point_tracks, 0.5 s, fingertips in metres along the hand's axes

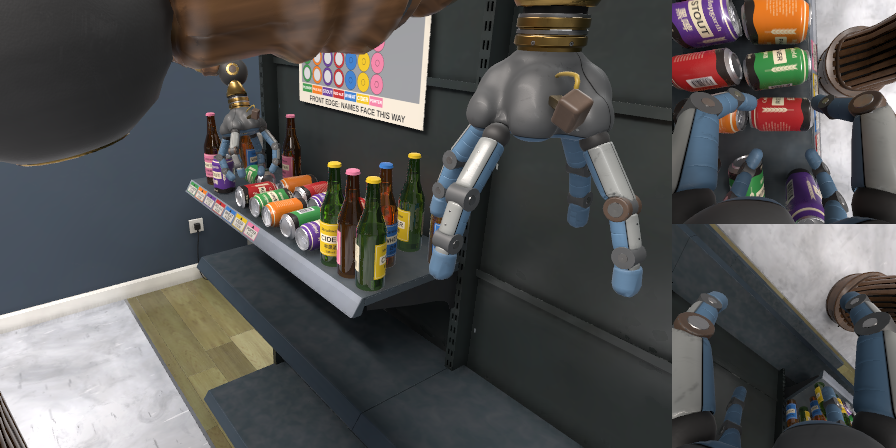R 187 11 510, -1 92 38, -57 -32 76, 195, tips 0 -110 179, 109 0 179, 0 109 179, -109 0 179. L -242 -151 1424, 17 98 8, -25 13 -96, 107, tips 0 64 178, 64 0 179, 0 -63 179, -64 0 179. Base. Camera 502, 1 -92 -38
0: (536.7, 116.1, 0.464)
1: (623.4, 275.4, 0.428)
2: (440.7, 203.4, 0.591)
3 thumb: (0.000, -0.110, 0.179)
4 index: (0.109, 0.000, 0.179)
5 middle: (0.000, 0.109, 0.179)
6 ring: (-0.109, 0.000, 0.179)
10: (242.8, 128.7, 1.414)
11: (240.9, 171.0, 1.363)
12: (259.5, 169.9, 1.485)
13 thumb: (0.000, 0.064, 0.178)
14 index: (0.064, 0.000, 0.179)
15 middle: (0.000, -0.063, 0.179)
16 ring: (-0.064, 0.000, 0.179)
base: (0.000, 0.000, 0.000)

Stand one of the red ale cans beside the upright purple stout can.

0: (536.8, 116.2, 0.465)
1: (623.6, 275.3, 0.429)
2: (440.9, 203.5, 0.592)
10: (244.3, 137.2, 1.416)
11: (242.5, 179.7, 1.365)
12: (261.0, 177.9, 1.487)
13 thumb: (0.000, 0.064, 0.179)
14 index: (0.064, 0.000, 0.178)
